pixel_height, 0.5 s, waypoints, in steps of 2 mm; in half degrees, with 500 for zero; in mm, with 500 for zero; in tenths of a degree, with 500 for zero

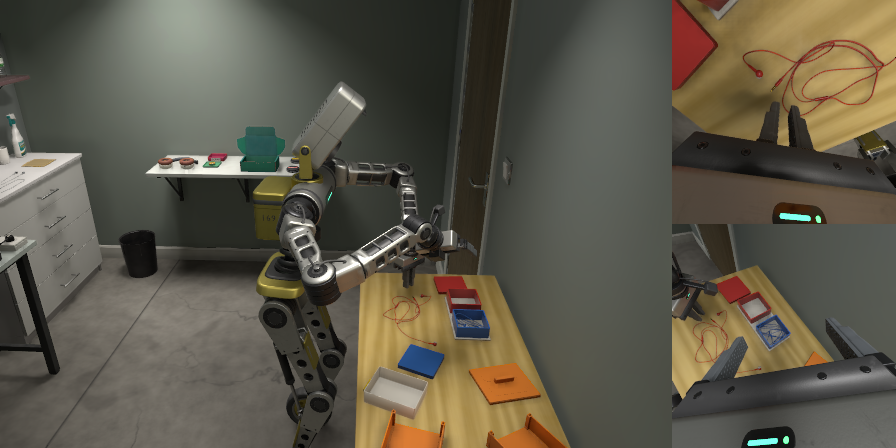R 331 682 1283, 61 63 48, 78 -38 -49, 110. L 250 936 1550, 1 100 -1, -76 0 -65, 14. Base. Camera 1801, 0 41 91, 100 1 0

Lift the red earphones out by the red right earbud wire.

R453254559 L406295406501500501500 B500500500
